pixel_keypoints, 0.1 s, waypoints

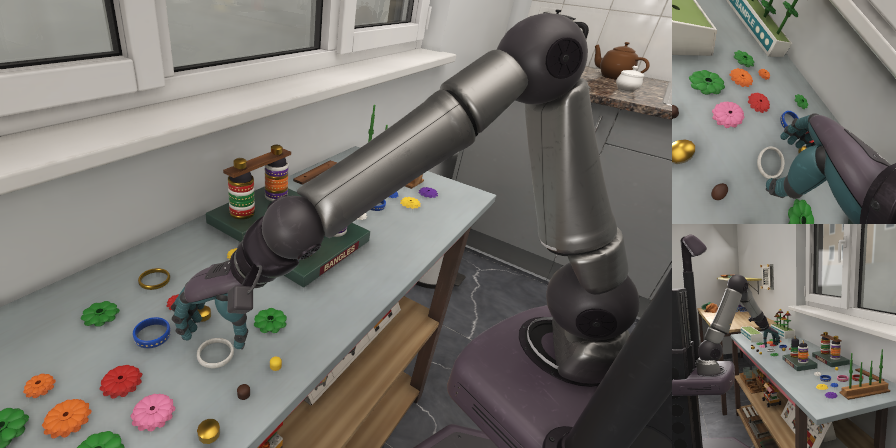R -182 165 637, -8 84 53, -97 -18 14, 64, tips 14 7 125, 21 86 126, 4 86 126, -12 87 122, -27 89 109. Base. Camera 536, 8 -85 -53

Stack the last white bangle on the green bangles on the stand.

R371577506403679506353661505t500500500i500500500m500500500r500501500l499500500 B499501500
